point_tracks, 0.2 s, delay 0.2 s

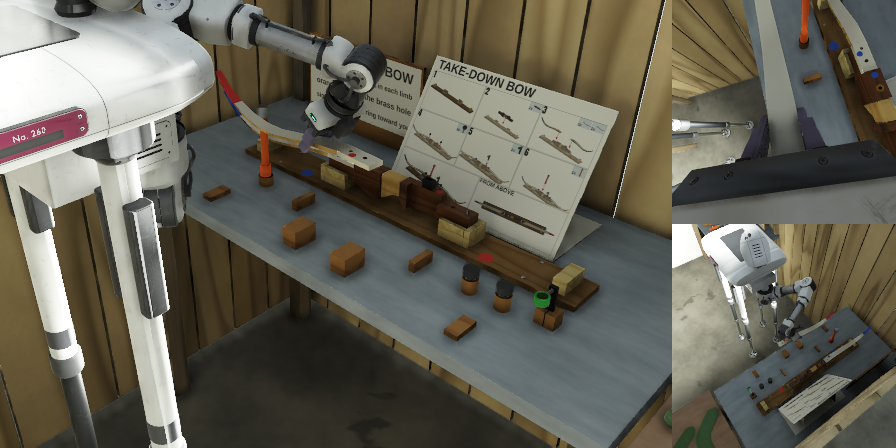R -43 -159 1474, -40 48 78, 73 -34 59, 37. Base. Camera 1682, 1 -85 -53
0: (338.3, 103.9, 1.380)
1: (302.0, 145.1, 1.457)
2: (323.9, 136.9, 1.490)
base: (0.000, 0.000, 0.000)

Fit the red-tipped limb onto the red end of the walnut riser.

0: (364.0, 105.9, 1.320)
1: (345.0, 141.6, 1.424)
2: (355.1, 140.4, 1.430)
